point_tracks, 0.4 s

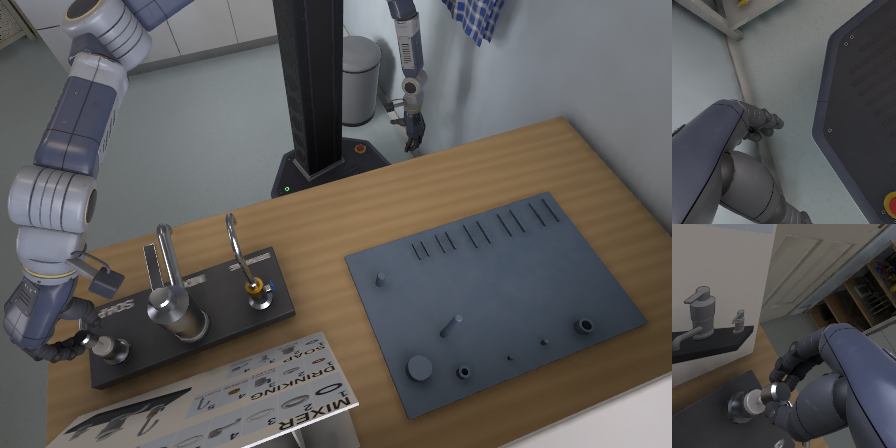R -367 163 554, 1 50 86, -61 69 -39, 16, tips 15 31 124, 24 61 125, 6 62 125, -10 43 56, -22 41 51. L 240 -329 1426, -27 9 96, -50 -86 -6, 96, tips 15 12 123, 21 -106 124, 4 -106 125, -13 -107 122, -28 -104 102. Base. Camera 1505, 0 -50 -86
0: (22.0, 310.2, 0.450)
1: (91.9, 325.8, 0.561)
2: (70.1, 345.7, 0.547)
3: (0.015, 0.031, 0.124)
4: (0.024, 0.061, 0.125)
5: (0.006, 0.062, 0.125)
6: (-0.010, 0.043, 0.056)
7: (-0.022, 0.041, 0.051)
10: (414.8, 123.7, 1.311)
11: (391.9, 120.9, 1.423)
12: (407.2, 148.3, 1.429)
13: (0.015, 0.012, 0.123)
14: (0.021, -0.106, 0.124)
15: (0.004, -0.106, 0.125)
16: (-0.013, -0.107, 0.122)
17: (-0.028, -0.104, 0.102)
base: (0.000, 0.000, 0.000)

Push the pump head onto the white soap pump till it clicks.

0: (33.2, 315.7, 0.466)
1: (94.9, 333.5, 0.574)
2: (82.5, 345.1, 0.566)
3: (0.016, 0.048, 0.119)
4: (0.022, 0.052, 0.123)
5: (0.005, 0.055, 0.122)
7: (-0.021, 0.041, 0.051)
10: (414.8, 123.7, 1.311)
11: (392.0, 120.9, 1.423)
12: (407.2, 148.3, 1.430)
